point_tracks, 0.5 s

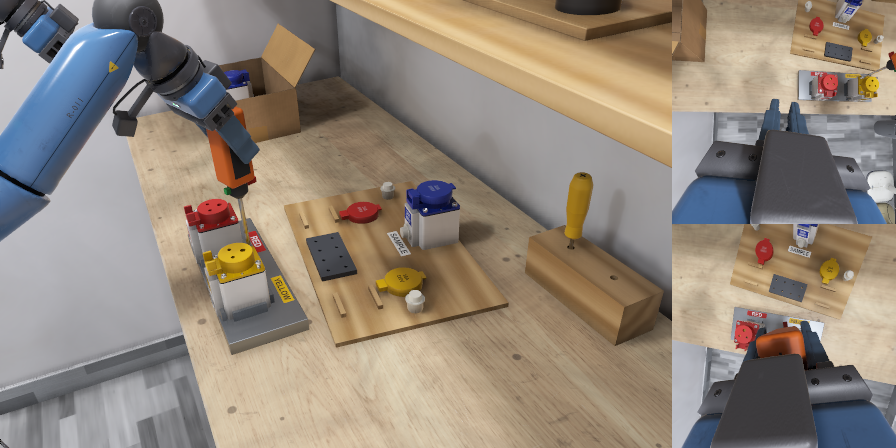R -139 -109 839, 42 55 73, 67 36 -65, 46. L -388 -247 1008, 65 54 53, 25 51 -83, 15. Base. Camera 614, -7 -84 -54
0: (182.7, 82.3, 0.752)
1: (221.7, 137.9, 0.861)
2: (248.6, 150.9, 0.818)
10: (35.6, 22.6, 0.944)
11: (100.7, 77.8, 0.994)
12: (102.1, 71.4, 1.023)
base: (0.000, 0.000, 0.000)

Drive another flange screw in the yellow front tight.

0: (186.4, 91.8, 0.759)
1: (227.3, 147.4, 0.862)
2: (247.7, 157.7, 0.830)
10: (37.2, 22.9, 0.946)
11: (102.0, 78.1, 0.995)
12: (103.4, 71.7, 1.024)
